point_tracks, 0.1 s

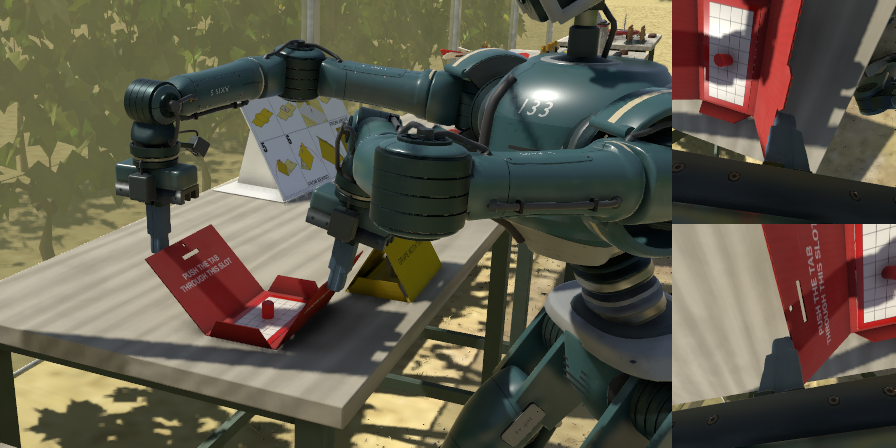R -257 30 1212, -2 95 31, 92 14 -37, 0. L 1 76 1115, -23 90 38, 89 35 -29, 0. Base. Camera 503, 2 -95 -30
0: (155.0, 163.5, 1.175)
1: (153.2, 242.4, 1.216)
2: (164.7, 244.4, 1.209)
10: (357.0, 198.2, 1.069)
11: (342.7, 282.1, 1.112)
12: (329.3, 276.6, 1.118)
base: (0.000, 0.000, 0.000)

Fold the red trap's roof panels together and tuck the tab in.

0: (154.6, 163.5, 1.176)
1: (153.0, 242.4, 1.217)
2: (164.5, 244.5, 1.209)
10: (351.1, 196.6, 1.072)
11: (326.6, 276.3, 1.119)
12: (313.8, 269.2, 1.124)
